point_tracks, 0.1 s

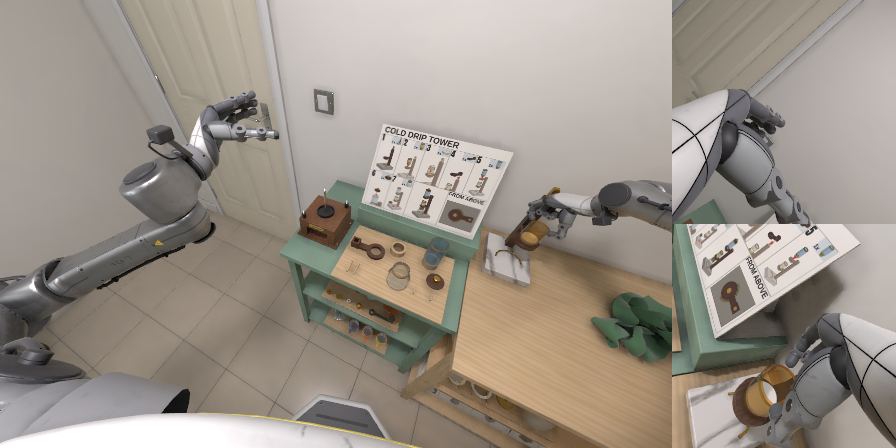R 610 7 722, -1 65 76, -30 -73 62, 32, tips 14 17 123, 16 82 124, 7 48 72, -11 44 64. L -150 -217 478, 86 -38 33, 50 73 -46, 104, tips 9 10 133, 25 -112 135, 7 -113 135, -11 -113 131. Base. Camera 756, 0 -66 -75
0: (568.5, 196.0, 0.631)
1: (545.9, 231.8, 0.706)
2: (531.8, 219.1, 0.738)
3: (0.014, 0.017, 0.123)
4: (0.016, 0.082, 0.124)
5: (0.007, 0.048, 0.072)
6: (-0.011, 0.044, 0.064)
10: (195.4, 129.0, 0.439)
11: (270.9, 131.0, 0.449)
12: (248.8, 98.3, 0.507)
13: (0.009, 0.010, 0.133)
14: (0.025, -0.112, 0.135)
15: (0.007, -0.113, 0.135)
16: (-0.011, -0.113, 0.131)
base: (0.000, 0.000, 0.000)

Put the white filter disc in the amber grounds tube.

0: (568.6, 196.0, 0.631)
1: (545.8, 231.7, 0.707)
2: (531.8, 219.1, 0.738)
3: (0.014, 0.018, 0.123)
5: (0.007, 0.047, 0.076)
6: (-0.011, 0.044, 0.068)
10: (195.6, 128.9, 0.439)
11: (271.1, 130.9, 0.450)
12: (249.0, 98.3, 0.507)
